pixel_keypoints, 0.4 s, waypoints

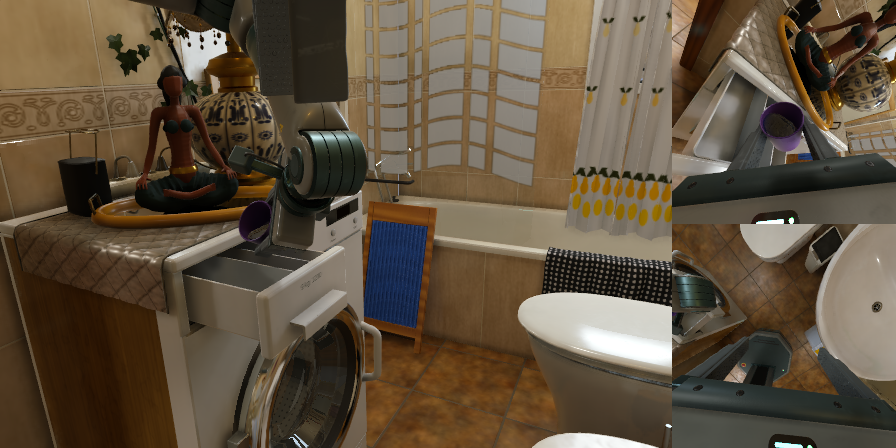R -25 -87 285, 4 96 29, 26 27 -93, 128. L -108 9 751, -38 28 88, 7 -94 33, 60. Camera 1100, -4 -96 -29

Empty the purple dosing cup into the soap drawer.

R442067500440282500486278500 L449474500422478490429537509
